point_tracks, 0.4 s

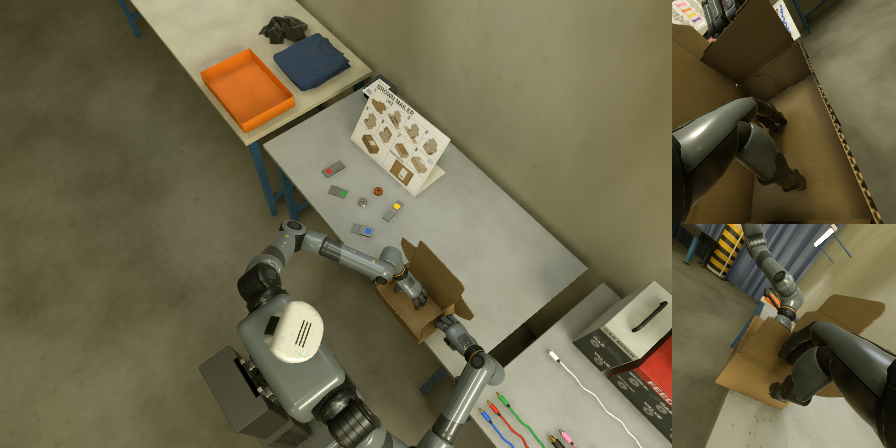R 367 372 1513, -18 8 98, -44 -90 -1, 40, tips 17 19 124, 26 76 124, 6 75 124, -15 76 121. L 271 280 1676, 5 47 88, -78 -52 33, 82, tips 17 2 124, 28 -96 125, 6 -97 125, -17 -97 121. Base. Camera 2438, -3 -47 -88
0: (458.2, 337.8, 1.395)
1: (446.1, 339.6, 1.513)
2: (438.4, 323.8, 1.513)
3: (0.017, 0.019, 0.124)
4: (0.026, 0.076, 0.124)
5: (0.006, 0.075, 0.124)
6: (-0.015, 0.076, 0.121)
10: (409.5, 286.0, 1.571)
11: (395.3, 289.3, 1.693)
12: (417.9, 305.0, 1.659)
13: (0.017, 0.002, 0.124)
14: (0.028, -0.096, 0.125)
15: (0.006, -0.097, 0.125)
16: (-0.017, -0.097, 0.121)
base: (0.000, 0.000, 0.000)

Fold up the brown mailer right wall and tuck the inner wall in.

0: (458.3, 337.6, 1.396)
1: (446.5, 339.9, 1.514)
2: (438.3, 323.2, 1.514)
3: (0.017, 0.018, 0.123)
5: (0.006, 0.079, 0.125)
6: (-0.016, 0.076, 0.121)
10: (409.8, 286.0, 1.572)
11: (395.5, 289.2, 1.694)
12: (418.1, 305.0, 1.660)
13: (0.017, 0.003, 0.124)
14: (0.028, -0.095, 0.125)
15: (0.006, -0.096, 0.125)
